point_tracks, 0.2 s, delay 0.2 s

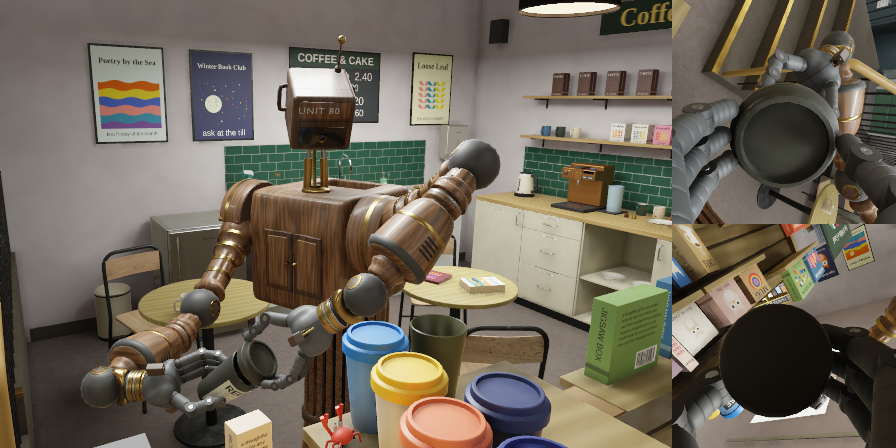R -223 309 1039, 100 -4 -1, -1 -61 80, 60, tips 0 -41 144, 23 31 146, 0 37 146, -23 34 146. L -135 251 994, -80 54 26, -50 -84 20, 81, tips 0 50 145, 23 -42 147, 0 -48 147, -23 -43 146. Camera 1726, 1 -97 -22
0: (158.8, 383.9, 1.040)
1: (216.7, 399.7, 1.007)
2: (223.3, 365.0, 1.070)
3: (0.000, -0.041, 0.144)
4: (0.023, 0.031, 0.146)
5: (0.000, 0.037, 0.146)
6: (-0.023, 0.034, 0.146)
10: (313.6, 326.0, 0.963)
11: (249.9, 333.8, 1.004)
12: (275.6, 382.0, 0.983)
13: (0.000, 0.050, 0.145)
14: (0.023, -0.042, 0.147)
15: (0.000, -0.048, 0.147)
16: (-0.023, -0.043, 0.146)

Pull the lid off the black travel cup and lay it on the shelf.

0: (158.8, 383.8, 1.041)
1: (217.4, 396.1, 1.013)
2: (222.7, 367.9, 1.065)
3: (0.000, -0.016, 0.139)
4: (0.023, 0.018, 0.143)
5: (0.000, 0.023, 0.144)
6: (-0.023, 0.020, 0.144)
10: (317.8, 317.9, 0.953)
11: (255.7, 330.9, 0.993)
12: (278.8, 371.6, 0.976)
13: (0.000, 0.023, 0.142)
14: (0.023, -0.027, 0.145)
15: (0.000, -0.034, 0.146)
16: (-0.023, -0.027, 0.145)
